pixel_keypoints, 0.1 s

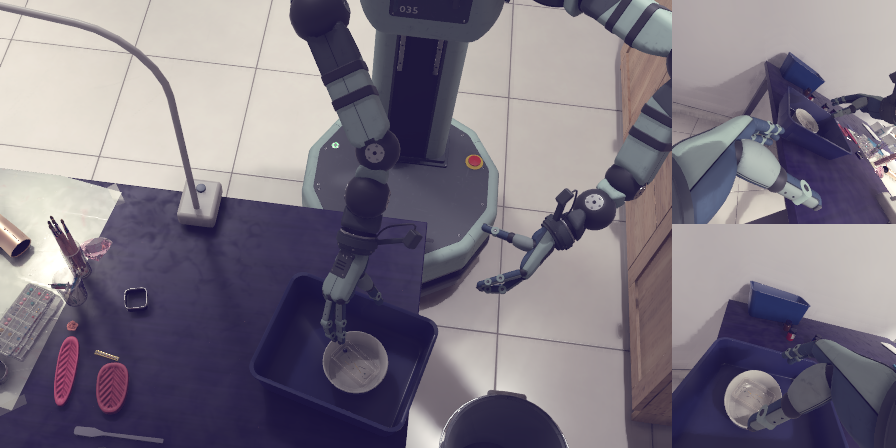R 35 150 1395, 26 77 59, -70 57 -44, 81, tips 12 -8 104, 20 86 105, 5 88 106, -9 34 55. L 254 56 1488, -98 -6 21, 11 -97 21, 81, tips 13 10 103, 18 -89 104, 3 -89 105, -11 -90 102. Camera 1434, 2 -50 -87

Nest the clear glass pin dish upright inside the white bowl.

R501533490542588491499647491t500497500i500503499m500502500r500500499 L719555500649504500645591500
